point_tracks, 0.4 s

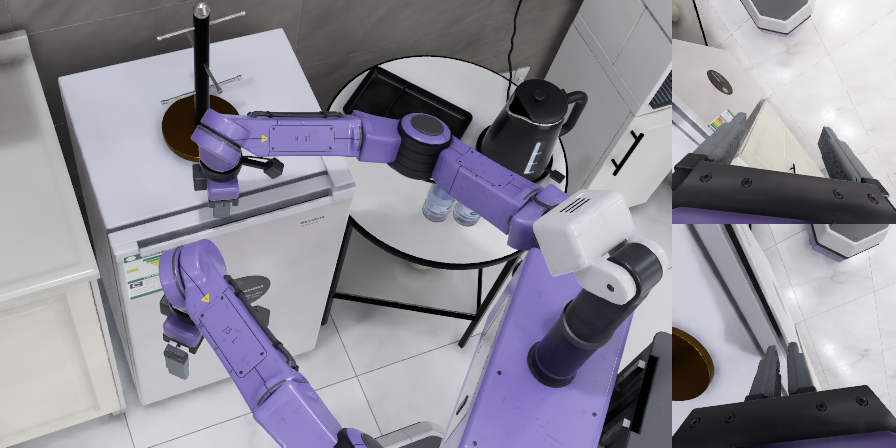R -202 -32 1613, -11 50 86, 16 86 -48, 14. L -203 168 1333, -12 50 86, -39 77 -50, 94. Camera 2305, 12 -50 -86
0: (220.1, 166.7, 1.510)
1: (218.7, 196.4, 1.621)
2: (220.8, 213.1, 1.604)
10: (193.9, 303.5, 1.230)
11: (176.1, 372.4, 1.304)
12: (212.7, 306.6, 1.362)

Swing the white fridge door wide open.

0: (197.5, 186.8, 1.527)
1: (195.1, 215.0, 1.637)
2: (200.9, 231.0, 1.622)
10: (194.1, 303.5, 1.230)
11: (176.3, 372.4, 1.304)
12: (212.9, 306.6, 1.361)
